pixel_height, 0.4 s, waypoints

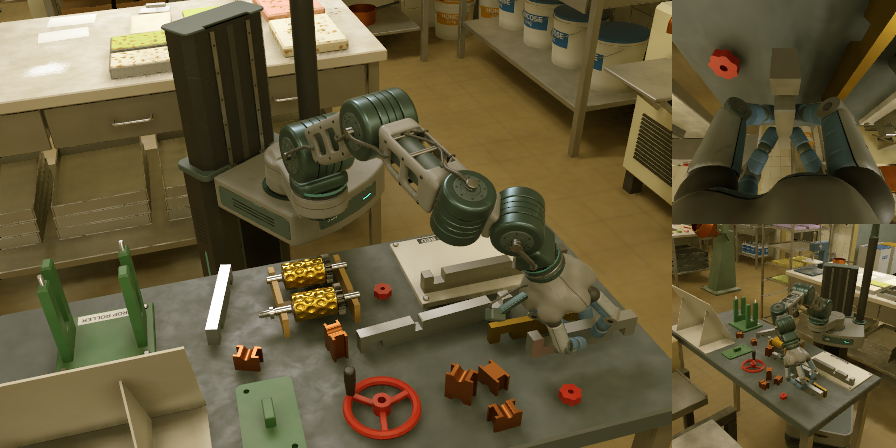R 341 748 793, 48 87 13, 41 -35 84, 27, tips 0 -22 156, 23 0 157, 0 23 157, -22 0 156. Base. Camera 817, -3 56 83, 100 5 0

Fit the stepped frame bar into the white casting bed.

R580268125485549505485t500524486i462500475m500463476r535500477 B500500500
